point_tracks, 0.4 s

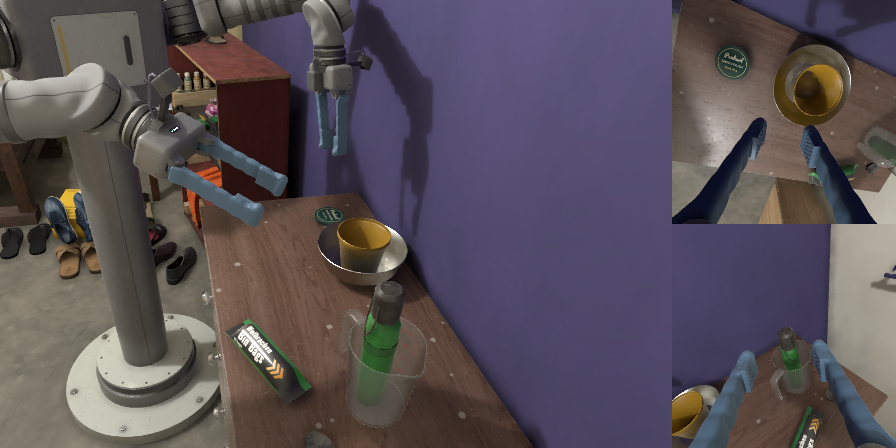R -97 -36 612, 87 49 3, -27 53 -81, 66. L -6 -168 969, 4 90 44, 48 37 -79, 42. Camera 673, 9 -82 -56
0: (183.0, 150.9, 0.609)
1: (274.3, 181.0, 0.647)
2: (248.5, 212.1, 0.578)
10: (329.9, 84.8, 0.916)
11: (339.4, 146.9, 0.944)
12: (325.3, 140.1, 0.993)

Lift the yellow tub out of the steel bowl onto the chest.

0: (183.2, 151.2, 0.609)
1: (274.3, 181.4, 0.648)
2: (248.7, 212.5, 0.578)
10: (335.7, 137.9, 0.951)
11: (351.3, 194.5, 0.982)
12: (330.7, 189.0, 1.022)
